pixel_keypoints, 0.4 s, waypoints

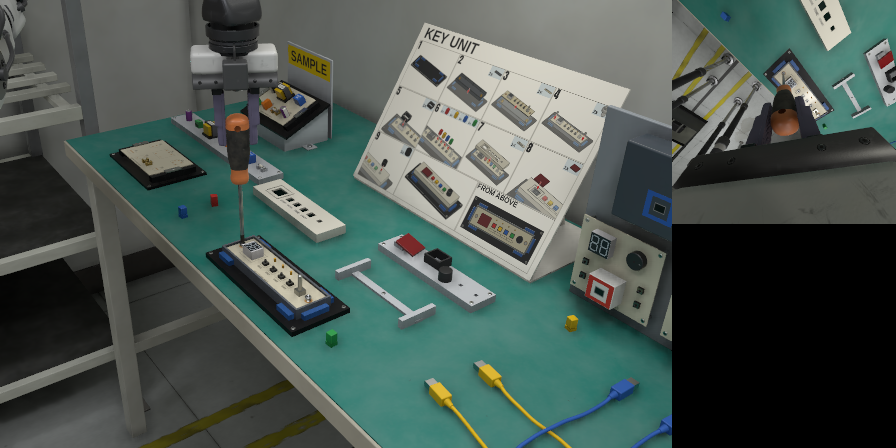R -136 -123 1032, -2 88 47, 99 -6 14, 31. Base. Camera 602, 2 -87 -49

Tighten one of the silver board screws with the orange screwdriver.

R397243502387371503417369502
